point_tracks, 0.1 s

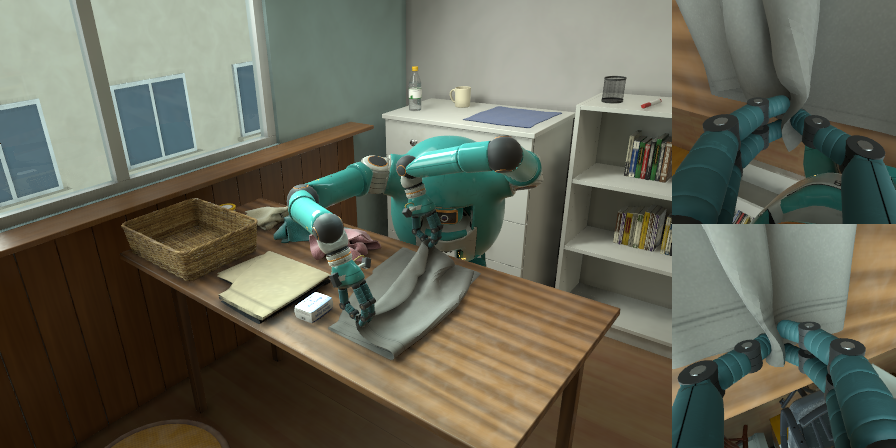R 66 228 1310, 36 93 9, 64 -18 -75, 0, tips 0 -15 144, 12 2 146, -12 2 146. L 288 53 1640, 32 94 15, -67 11 74, 0, tips 0 13 144, 12 -3 147, -12 -2 146. Base. Camera 1557, -6 -91 -40
0: (344.6, 271.7, 1.299)
1: (359.7, 317.8, 1.318)
2: (365.4, 317.4, 1.303)
3: (0.000, -0.015, 0.144)
4: (0.012, 0.002, 0.146)
5: (-0.012, 0.002, 0.146)
10: (418.7, 203.0, 1.622)
11: (427.8, 240.7, 1.648)
12: (433.1, 240.2, 1.633)
13: (0.000, 0.013, 0.144)
14: (0.012, -0.003, 0.147)
15: (-0.012, -0.002, 0.146)
base: (0.000, 0.000, 0.000)

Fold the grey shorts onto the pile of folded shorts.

0: (340.1, 273.2, 1.313)
1: (355.6, 318.7, 1.330)
2: (361.1, 318.2, 1.315)
3: (0.000, 0.015, 0.126)
4: (0.012, -0.023, 0.130)
5: (-0.012, -0.022, 0.131)
10: (410.1, 206.8, 1.649)
11: (420.1, 243.9, 1.672)
12: (425.2, 243.2, 1.657)
13: (0.000, -0.018, 0.126)
14: (0.012, 0.024, 0.130)
15: (-0.012, 0.022, 0.131)
